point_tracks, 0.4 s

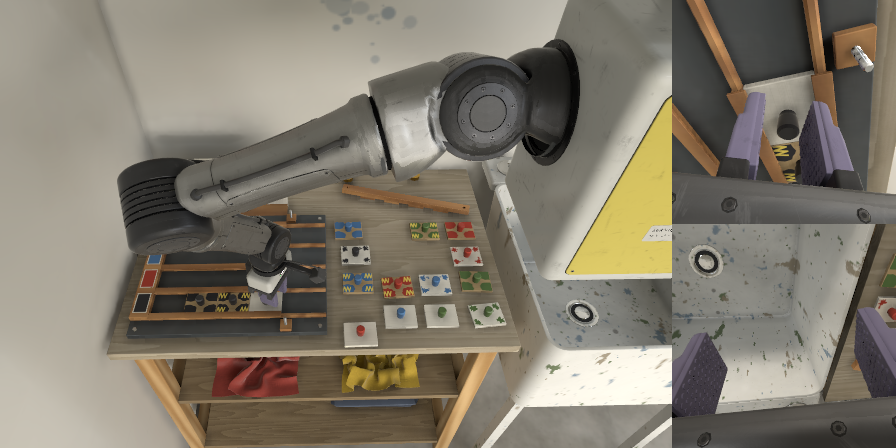R 560 9 963, -14 68 72, -95 10 -28, 94. L -133 146 1035, -1 67 74, -40 68 -62, 28. Base. Camera 1743, 0 -67 -74
0: (655.7, 182.4, 0.877)
1: (640.9, 224.4, 0.979)
2: (595.4, 230.5, 0.947)
10: (267.2, 256.6, 0.947)
11: (267.0, 300.5, 1.020)
12: (277.9, 283.1, 1.050)
base: (0.000, 0.000, 0.000)

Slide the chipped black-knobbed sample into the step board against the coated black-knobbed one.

0: (656.2, 182.4, 0.877)
1: (641.4, 224.4, 0.979)
2: (595.8, 230.5, 0.947)
10: (307.4, 239.6, 0.964)
11: (301.7, 289.9, 1.028)
12: (317.3, 262.0, 1.078)
